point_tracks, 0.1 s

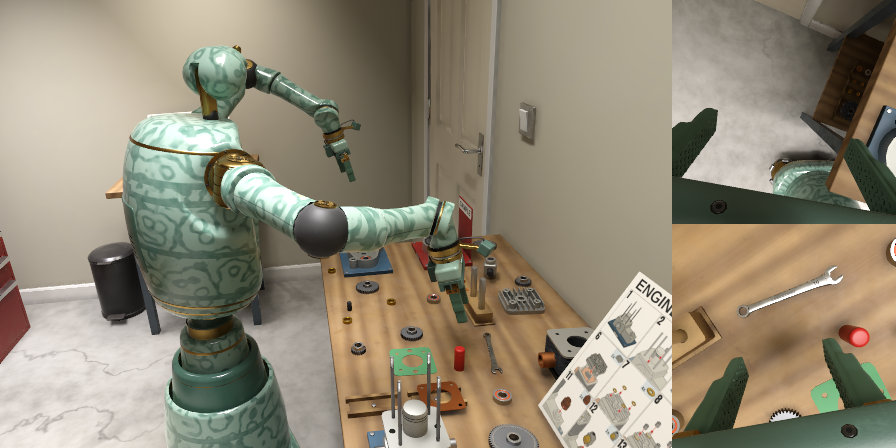R 267 177 1116, 32 90 29, -25 38 -89, 65. L 37 -170 1755, 32 86 40, 23 34 -91, 110. Base. Camera 691, -6 -93 -37
0: (446.5, 256.4, 1.081)
1: (461.9, 296.3, 1.154)
2: (460.4, 317.3, 1.078)
10: (334.6, 138.8, 1.707)
11: (351.1, 177.2, 1.696)
12: (341.5, 167.3, 1.814)
base: (0.000, 0.000, 0.000)

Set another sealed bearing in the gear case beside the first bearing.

0: (459.0, 270.4, 1.031)
1: (473.8, 311.0, 1.105)
2: (474.1, 334.1, 1.028)
